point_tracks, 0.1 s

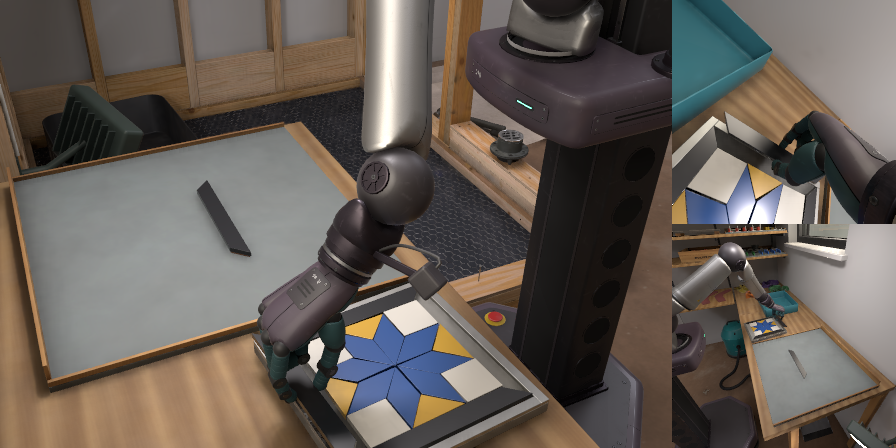R -34 172 802, 0 83 56, -87 27 -40, 10, tips 15 29 124, 16 64 125, 6 44 65, -10 42 59, -22 41 53. Base. Camera 650, 0 -83 -57
0: (300.8, 297.9, 0.735)
1: (316.0, 379.8, 0.808)
2: (290.6, 390.0, 0.796)
3: (0.015, 0.029, 0.124)
4: (0.016, 0.064, 0.125)
5: (0.006, 0.044, 0.065)
6: (-0.010, 0.042, 0.059)
7: (-0.022, 0.041, 0.053)
base: (0.000, 0.000, 0.000)

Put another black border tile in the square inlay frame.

0: (303.3, 304.0, 0.741)
1: (312.0, 387.2, 0.812)
2: (295.4, 393.6, 0.804)
3: (0.017, 0.036, 0.123)
4: (0.016, 0.058, 0.124)
6: (-0.010, 0.042, 0.058)
7: (-0.021, 0.041, 0.053)
